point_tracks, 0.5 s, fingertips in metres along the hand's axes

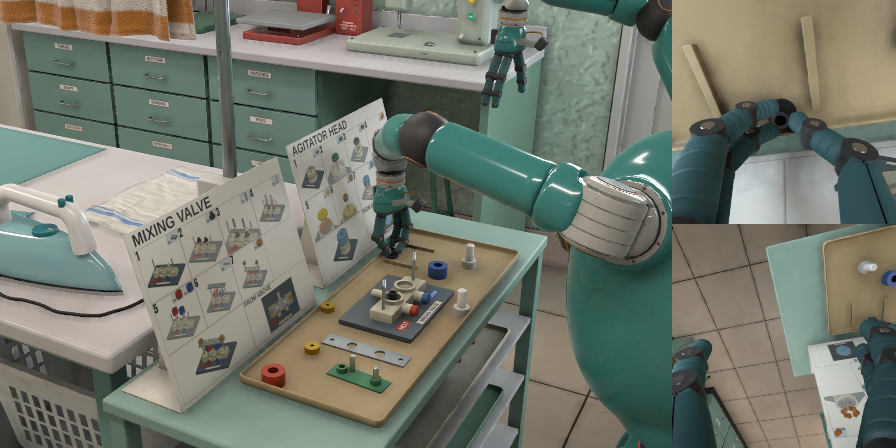R 370 -284 1841, -1 92 40, -61 32 -73, 126, tips 0 -75 146, 12 74 147, -12 74 147. L 117 49 1816, 3 90 43, -68 33 -65, 7, tips 0 12 146, 12 -13 147, -12 -11 147. Base. Camera 798, 0 -92 -40
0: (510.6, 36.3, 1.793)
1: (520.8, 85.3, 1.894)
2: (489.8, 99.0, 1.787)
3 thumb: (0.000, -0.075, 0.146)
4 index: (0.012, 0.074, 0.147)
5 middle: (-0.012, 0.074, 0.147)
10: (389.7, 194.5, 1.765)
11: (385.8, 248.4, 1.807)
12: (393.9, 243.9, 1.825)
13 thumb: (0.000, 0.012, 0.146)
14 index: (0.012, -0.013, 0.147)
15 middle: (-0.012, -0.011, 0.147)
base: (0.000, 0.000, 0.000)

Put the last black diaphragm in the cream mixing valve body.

0: (510.7, 36.2, 1.793)
1: (520.8, 85.2, 1.894)
2: (489.8, 98.9, 1.787)
10: (392.7, 180.4, 1.711)
11: (388.9, 235.4, 1.756)
12: (396.2, 232.7, 1.767)
13 thumb: (0.000, 0.006, 0.143)
14 index: (0.012, -0.007, 0.145)
15 middle: (-0.012, -0.007, 0.146)
